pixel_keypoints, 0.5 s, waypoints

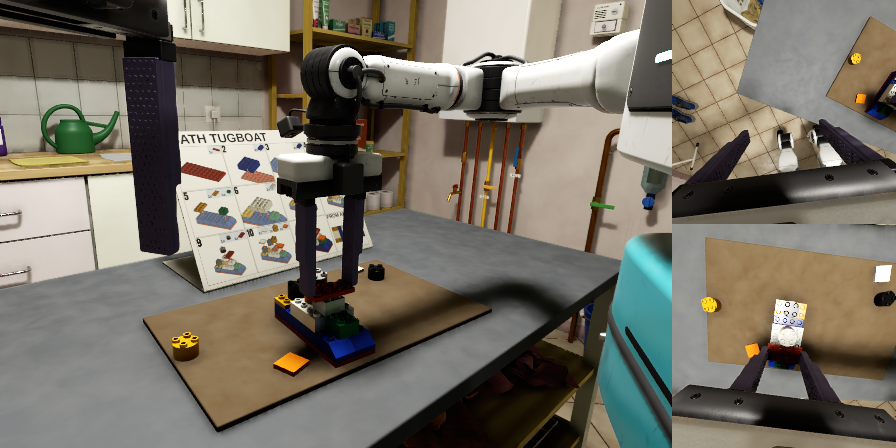R -9 74 574, -2 97 26, 81 -13 57, 57. L -138 23 219, -3 96 26, 32 -24 92, 128. Base. Camera 318, 3 -97 -26

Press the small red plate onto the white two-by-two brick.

R493452503471592509511577499 L192181500 B500500500
